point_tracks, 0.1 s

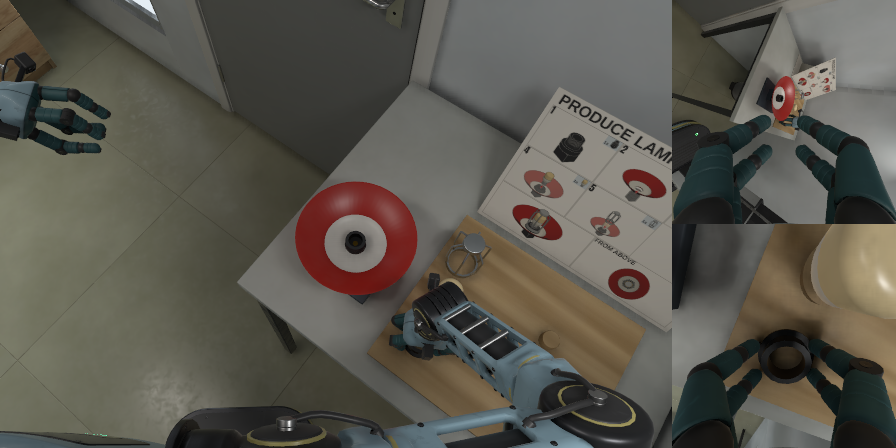R 157 214 946, 1 40 92, 99 13 -7, 50, tips 19 -33 131, 19 33 131, -19 33 131, -19 -33 131. L -365 -142 768, 86 22 45, 51 -34 -79, 26, tips 18 21 131, 19 -21 131, -19 -21 131, -19 21 131. Base. Camera 981, -1 -40 -92
0: (429.8, 324.1, 0.836)
1: (400.6, 335.1, 0.948)
2: (438.0, 340.5, 0.944)
3: (0.019, -0.033, 0.131)
4: (0.019, 0.033, 0.131)
5: (-0.019, 0.033, 0.131)
6: (-0.019, -0.033, 0.131)
10: (2.6, 102.9, 0.713)
11: (96.5, 121.6, 0.749)
12: (92.5, 136.5, 0.786)
13: (0.018, 0.021, 0.131)
14: (0.019, -0.021, 0.131)
15: (-0.019, -0.021, 0.131)
16: (-0.019, 0.021, 0.131)
base: (0.000, 0.000, 0.000)

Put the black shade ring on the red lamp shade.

0: (429.8, 324.1, 0.836)
1: (403.1, 335.4, 0.948)
2: (435.7, 340.1, 0.944)
3: (0.019, -0.028, 0.131)
4: (0.019, 0.028, 0.131)
5: (-0.019, 0.028, 0.131)
6: (-0.019, -0.028, 0.131)
10: (2.6, 103.0, 0.713)
11: (96.4, 121.7, 0.750)
12: (92.6, 136.4, 0.786)
